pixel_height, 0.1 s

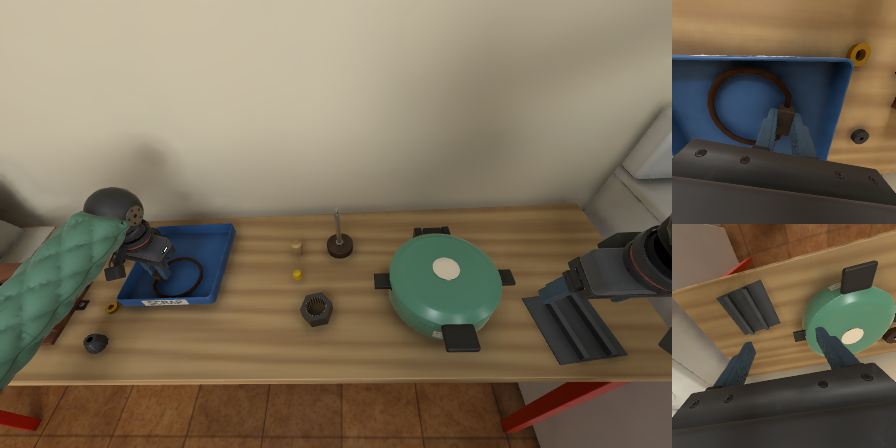R 320 414 215, 0 97 26, -100 0 1, 85. L -454 573 391, -12 99 3, -97 -12 21, 19. Camera 601, -6 74 67, 100 7 0

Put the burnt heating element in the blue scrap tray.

R582293187 L160270028500500500521
